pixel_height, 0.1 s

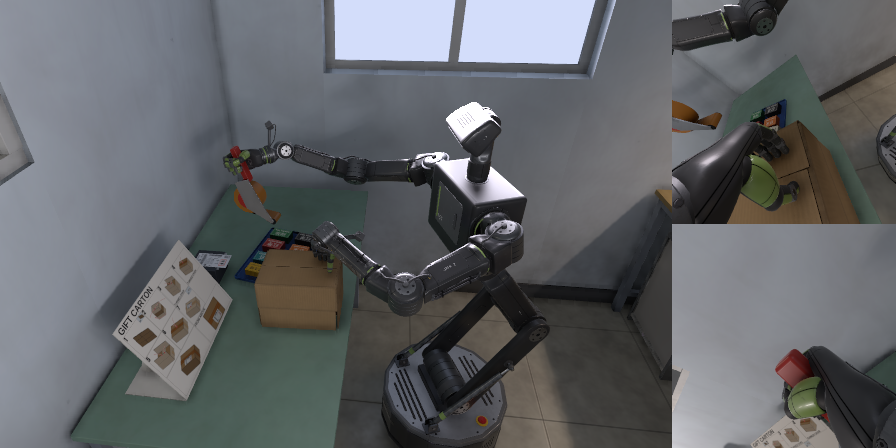R -383 708 1384, -46 -2 -89, -88 14 46, 0, tips 17 61 100, 20 38 75, 5 33 74, -9 27 72, -19 28 72. L -37 970 1179, -1 100 1, 10 1 -99, 43, tips 15 -19 124, 21 -76 125, 4 -79 125, -13 -80 122, -28 -82 109. Base. Camera 1177, -1 57 82, 100 1 0

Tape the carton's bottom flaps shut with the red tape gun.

R218174463502499503500t505521475i500499490m500500495r499500495l503500493 L328265199500500500505t500503501i500497500m500500500r500500500l500500500 B500500500
